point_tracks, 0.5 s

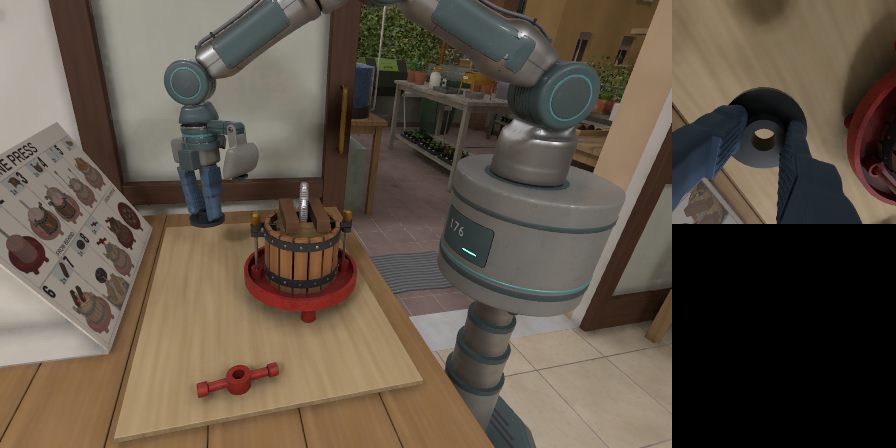R -250 -23 770, 2 92 40, 89 17 -43, 31. Base. Camera 466, 7 -89 -44
0: (202.0, 153.0, 0.722)
1: (202.3, 209.6, 0.781)
2: (220.9, 213.6, 0.759)
base: (0.000, 0.000, 0.000)

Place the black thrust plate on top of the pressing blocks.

0: (237.3, 100.9, 0.647)
1: (236.7, 168.1, 0.706)
2: (252.5, 171.8, 0.680)
